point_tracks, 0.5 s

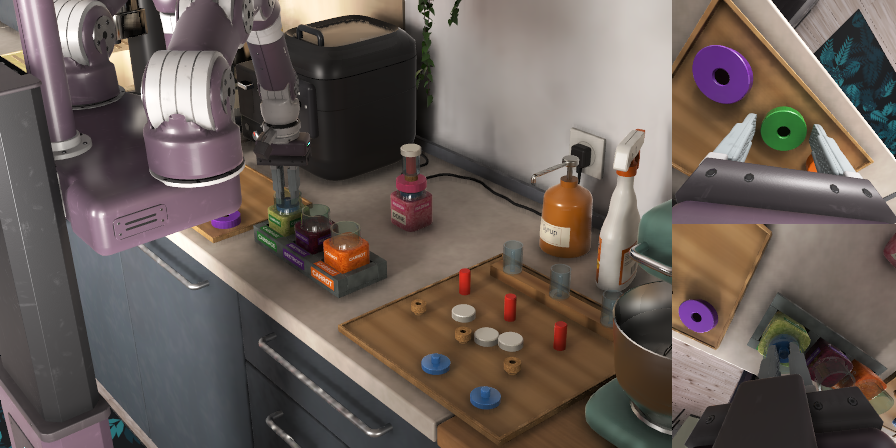R -93 -54 1893, 5 89 46, 98 3 -18, 17. L -281 -53 2075, 4 89 45, -95 -11 31, 75. Base. Camera 914, -5 -89 -46
0: (281.6, 136.7, 1.838)
1: (277.1, 194.6, 1.897)
2: (296.1, 195.1, 1.890)
10: (195.0, 144.7, 2.022)
11: (180.9, 195.7, 2.090)
12: (221.7, 200.1, 2.061)
base: (0.000, 0.000, 0.000)

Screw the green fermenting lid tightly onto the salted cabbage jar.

0: (281.6, 136.8, 1.838)
1: (276.9, 194.7, 1.896)
2: (296.3, 195.2, 1.889)
10: (195.8, 145.1, 2.021)
11: (185.7, 196.2, 2.086)
12: (217.3, 200.0, 2.064)
